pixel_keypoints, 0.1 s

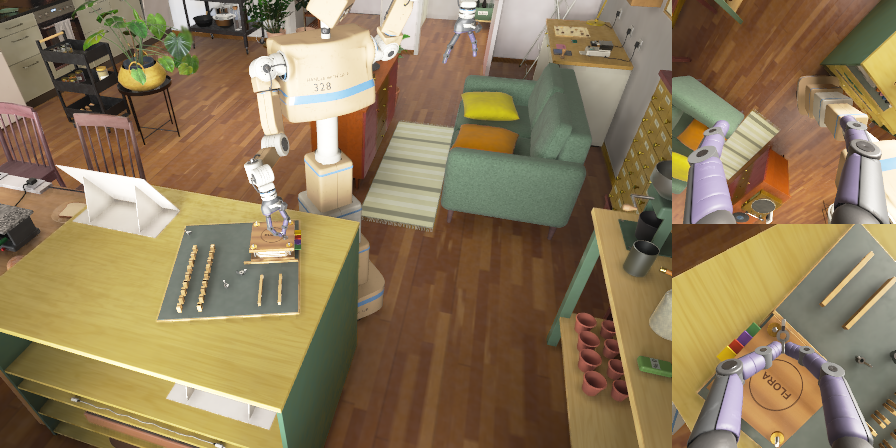R -206 33 1728, 23 88 42, -71 45 -54, 0, tips 0 -9 145, 0 6 146. L 487 -657 1797, 1 78 63, -89 30 -35, 126, tips 0 75 146, 0 -74 147. Base. Camera 1241, -1 -78 -63

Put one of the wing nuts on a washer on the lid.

R437472506451512507445517503t500507497i500488495 L627201500607254500637244500 B500500500
